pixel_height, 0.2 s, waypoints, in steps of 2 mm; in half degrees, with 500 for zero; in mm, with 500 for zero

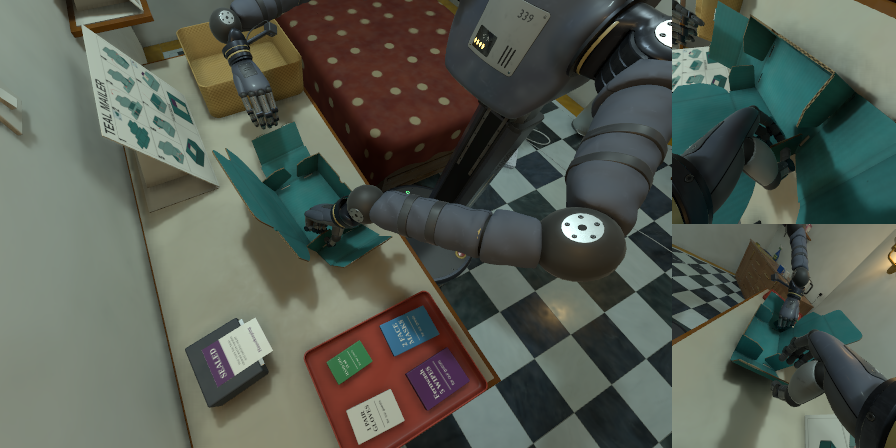R -158 567 624, 15 95 -26, 46 -30 -84, 36, tips 15 24 123, 21 73 125, 4 76 125, -12 76 122, -27 78 109. L -14 677 324, -22 91 -36, 52 -20 -83, 0, tips 19 -35 106, 20 -49 104, 6 -45 63, -10 -42 56, -22 -42 51. Camera 1513, 3 88 48, 100 -3 0

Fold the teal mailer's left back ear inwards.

R263116461486494492503t500495501i500500500m500498501r500499500l500500500 L321242412500500499501t501478485i503515491m500500500r500500500l501500500
